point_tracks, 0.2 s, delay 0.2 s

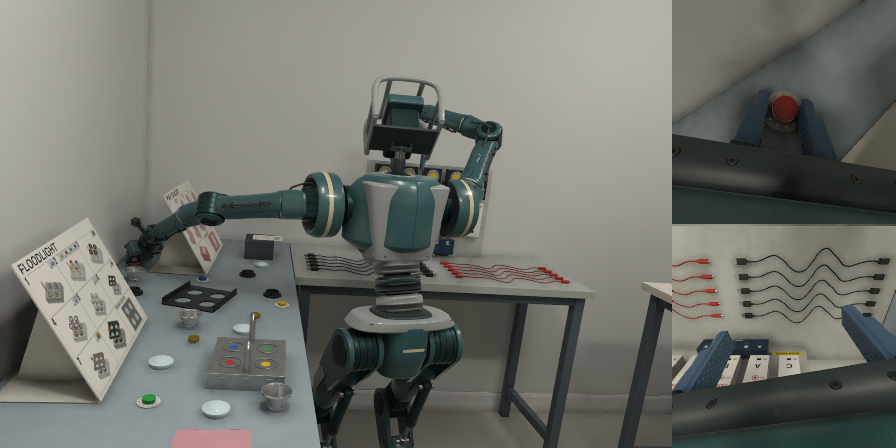R 262 -214 1979, -9 98 20, -93 -2 -35, 110. L -705 121 1879, -61 44 66, 69 -10 71, 31. Base. Camera 574, 9 -98 -20
0: (410.4, 131.6, 1.956)
1: (422.0, 165.6, 2.002)
2: (390.6, 163.7, 1.956)
10: (145.7, 243.5, 1.800)
11: (139.5, 256.7, 1.897)
12: (125.4, 258.8, 1.861)
base: (0.000, 0.000, 0.000)

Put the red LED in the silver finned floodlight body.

10: (145.9, 242.4, 1.800)
11: (137.4, 256.1, 1.891)
12: (127.9, 257.5, 1.866)
